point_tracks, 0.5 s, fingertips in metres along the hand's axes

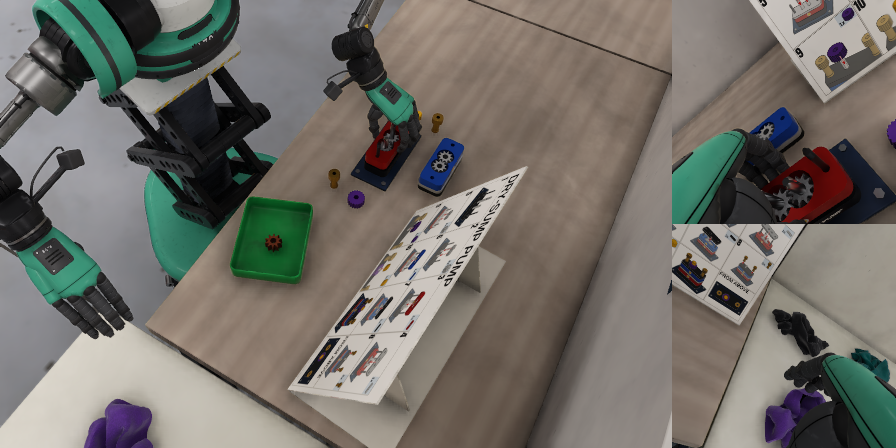R -353 103 855, -1 51 86, 74 58 -34, 96, tips 15 -12 123, 21 106 124, 4 106 125, -13 107 122, -28 104 102. L 111 -177 1207, 0 53 85, -85 -45 28, 44, tips 15 -17 124, 21 -76 125, 4 -76 125, -12 -76 122, -28 -72 109. Base. Camera 997, 1 -51 -86
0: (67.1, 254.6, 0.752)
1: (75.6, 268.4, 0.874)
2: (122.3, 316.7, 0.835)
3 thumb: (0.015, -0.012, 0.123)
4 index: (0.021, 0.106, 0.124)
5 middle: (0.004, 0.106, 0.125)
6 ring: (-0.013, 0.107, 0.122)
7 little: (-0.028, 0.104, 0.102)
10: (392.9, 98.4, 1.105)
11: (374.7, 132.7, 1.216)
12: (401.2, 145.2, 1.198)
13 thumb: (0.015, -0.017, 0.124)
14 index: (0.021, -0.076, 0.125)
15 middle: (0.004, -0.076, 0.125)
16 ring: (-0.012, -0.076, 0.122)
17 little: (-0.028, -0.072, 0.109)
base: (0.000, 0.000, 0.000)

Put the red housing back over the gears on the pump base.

0: (66.8, 254.4, 0.752)
1: (75.4, 268.3, 0.874)
2: (122.1, 316.6, 0.835)
10: (392.2, 100.2, 1.109)
11: (377.2, 135.5, 1.218)
12: (397.4, 145.2, 1.205)
13 thumb: (0.015, -0.054, 0.112)
14 index: (0.020, -0.055, 0.120)
15 middle: (0.004, -0.064, 0.122)
16 ring: (-0.012, -0.071, 0.121)
